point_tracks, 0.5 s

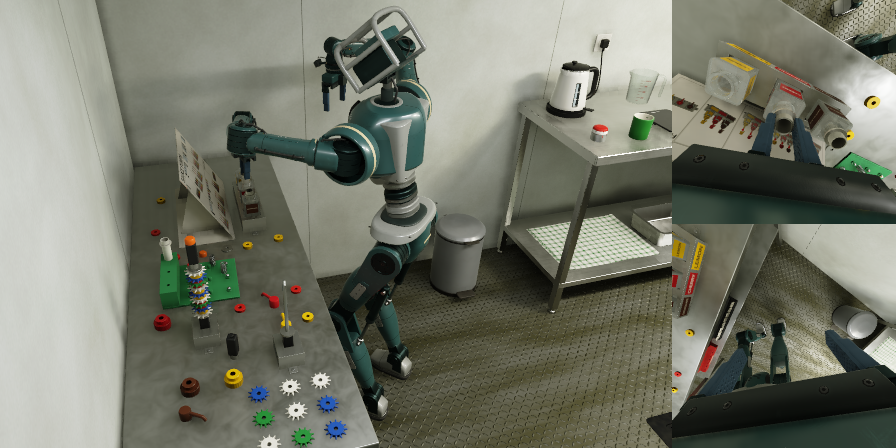R -5 -457 2125, 0 83 56, 49 -49 72, 110. L -331 -183 2061, -5 84 54, 48 49 -73, 24. Base. Camera 1157, 0 -83 -56
0: (333.5, 70.3, 2.058)
1: (325.0, 107.5, 2.078)
2: (341.9, 96.0, 2.172)
10: (243.0, 142.7, 1.996)
11: (246.5, 175.5, 2.045)
12: (242.2, 170.3, 2.077)
base: (0.000, 0.000, 0.000)

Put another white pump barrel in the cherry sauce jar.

10: (243.4, 146.1, 2.004)
11: (246.6, 178.5, 2.054)
12: (242.7, 173.8, 2.083)
